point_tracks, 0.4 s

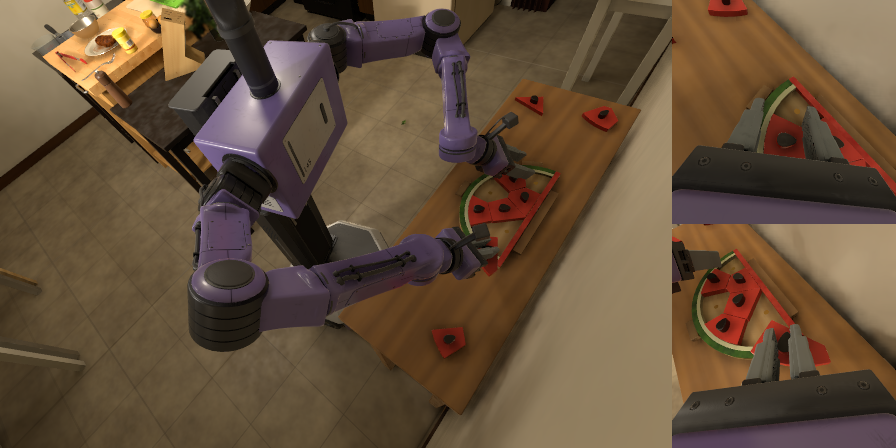R 323 51 701, 84 -7 54, 41 74 -54, 17. L 463 -147 814, 91 16 37, 6 85 -52, 47. Base. Camera 773, -21 -50 -84
0: (449.5, 253.2, 0.636)
1: (480.4, 240.0, 0.711)
2: (491.7, 253.5, 0.691)
10: (485.6, 152.0, 0.769)
11: (526.5, 174.3, 0.796)
12: (516.8, 153.7, 0.832)
base: (0.000, 0.000, 0.000)

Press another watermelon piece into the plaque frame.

0: (460.9, 243.0, 0.650)
1: (485.9, 228.9, 0.730)
2: (493.2, 234.8, 0.719)
10: (522.2, 120.8, 0.764)
11: (562.0, 141.5, 0.793)
12: (551.3, 124.5, 0.824)
